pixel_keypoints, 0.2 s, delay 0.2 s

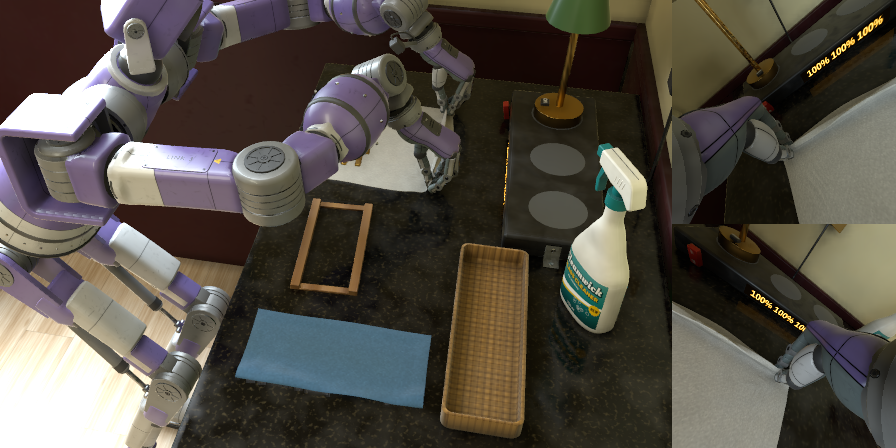R 173 -82 1435, 0 75 66, 97 15 -17, 0, tips 15 39 124, 22 50 126, 6 49 124, -12 47 122. L 224 -231 1602, 0 75 67, -98 -15 16, 0, tips 16 -38 125, 22 -50 126, 6 -46 125, -12 -47 121. Base. Camera 909, 0 -75 -66

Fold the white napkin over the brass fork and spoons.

R580294473571382475582385475t504535482i496478489m499491495r500500500 L600195479589279480599281480t505461479i496523489m499509495
